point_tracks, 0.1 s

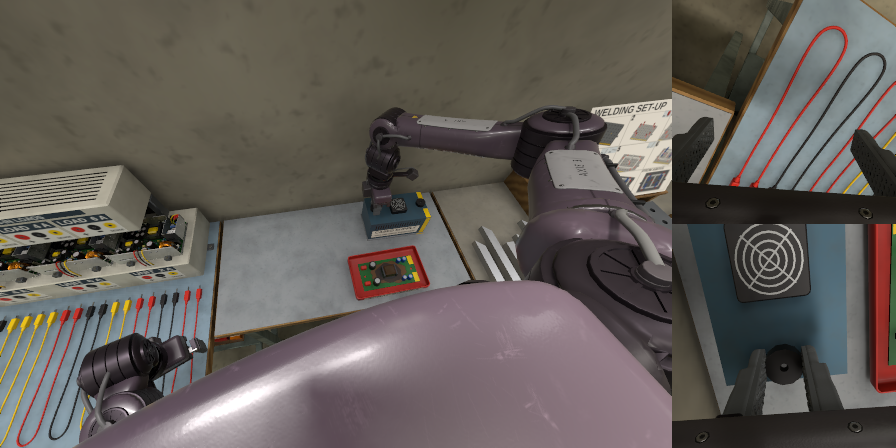R 125 -53 775, 4 53 85, 12 84 -53, 27. L -355 307 535, -18 49 85, -83 39 -40, 110. Base. Camera 749, 0 -53 -85
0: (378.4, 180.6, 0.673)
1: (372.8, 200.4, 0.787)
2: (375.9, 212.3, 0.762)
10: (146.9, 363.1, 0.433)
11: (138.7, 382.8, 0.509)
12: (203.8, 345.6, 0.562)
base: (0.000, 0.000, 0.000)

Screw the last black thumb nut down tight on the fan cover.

0: (378.7, 180.1, 0.674)
1: (375.7, 202.0, 0.784)
2: (372.6, 210.9, 0.765)
10: (146.7, 363.2, 0.433)
11: (138.5, 383.0, 0.509)
12: (203.6, 345.7, 0.561)
